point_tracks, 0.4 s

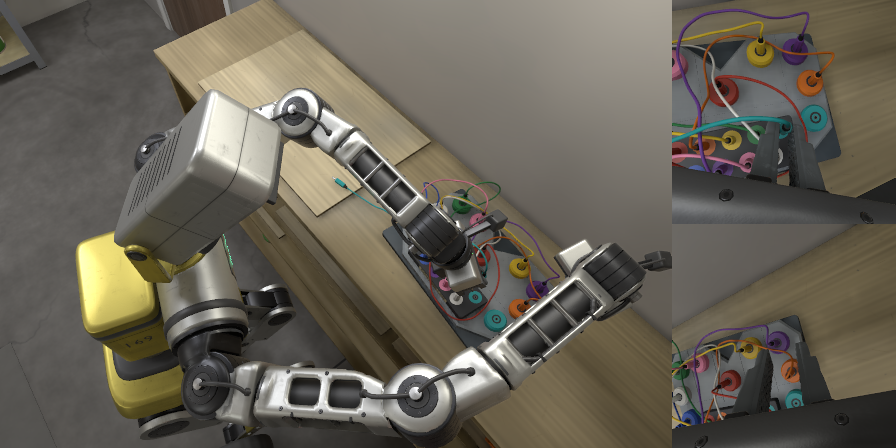R 406 101 811, 28 19 94, 45 84 -30, 24. L 257 95 876, 55 40 73, 12 83 -55, 11. Base. Camera 928, -1 -51 -86
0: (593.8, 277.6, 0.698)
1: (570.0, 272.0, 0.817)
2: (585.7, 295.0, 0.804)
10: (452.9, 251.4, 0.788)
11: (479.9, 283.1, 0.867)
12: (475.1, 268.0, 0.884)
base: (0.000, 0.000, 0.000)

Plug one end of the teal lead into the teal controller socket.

0: (593.8, 277.5, 0.698)
1: (570.0, 271.9, 0.817)
2: (585.6, 294.8, 0.804)
10: (450.1, 263.8, 0.818)
11: (477.2, 290.2, 0.899)
12: (474.8, 280.3, 0.909)
